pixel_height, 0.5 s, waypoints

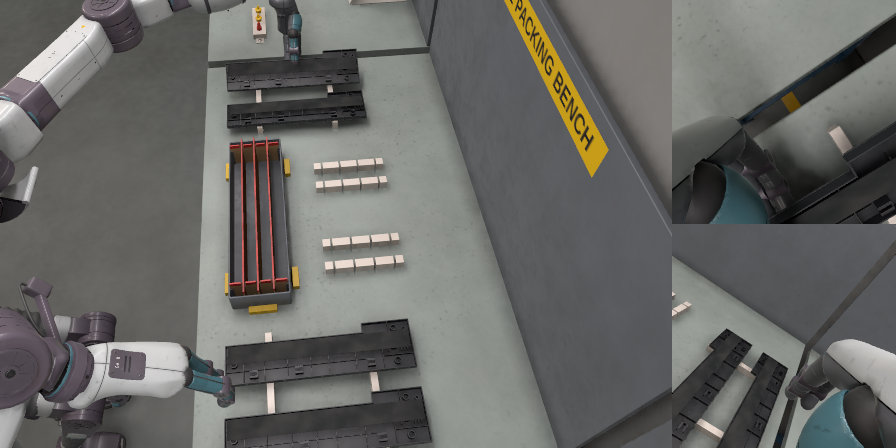R -226 747 235, 0 100 0, 99 0 11, 119, tips 21 -14 152, 30 130 154, 6 130 155. L -113 980 1243, 9 56 -83, 7 -83 -55, 11, tips 23 -46 149, 30 -76 152, 6 -80 152. Base. Camera 1048, 0 82 57, 100 0 0

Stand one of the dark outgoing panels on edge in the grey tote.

R170392301t500500500 L293059066497500500489t501489497i500512497m500507499 B500500500
